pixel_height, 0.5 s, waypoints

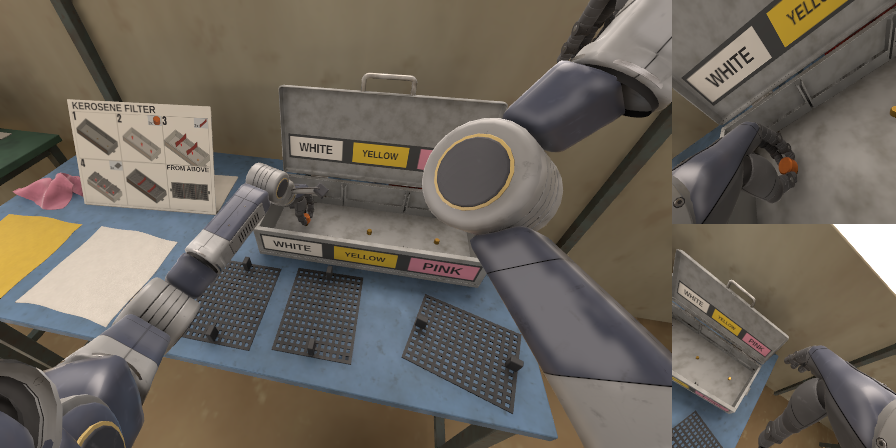R 306 126 388, 0 100 0, 17 0 98, 96, tips 15 -12 123, 21 106 124, 4 106 125, -13 107 122, -28 104 102. L -86 575 597, 9 100 0, -17 2 -98, 14, tips 17 -31 124, 26 -60 125, 6 -61 125, -10 -43 56, -22 -42 51. Base. Head 10 45. Camera 615, 0 71 70, 100 0 0

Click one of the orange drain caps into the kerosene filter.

R587069489500500500500 L304219029500500500486t503467485i494518492m500516492r500500500l500500500 B500500500
